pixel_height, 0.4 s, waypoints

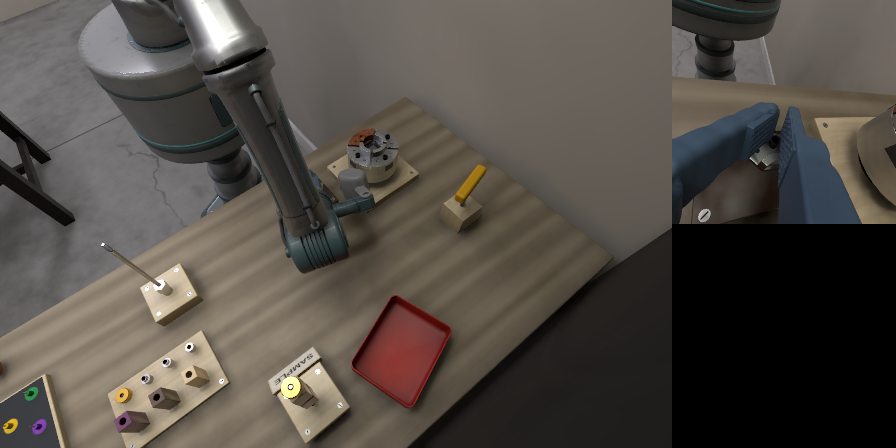R -97 579 446, -16 51 85, 96 -10 24, 7. Base. Camera 621, -6 86 50, 100 7 0

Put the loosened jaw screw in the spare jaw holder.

R307178042500500500515
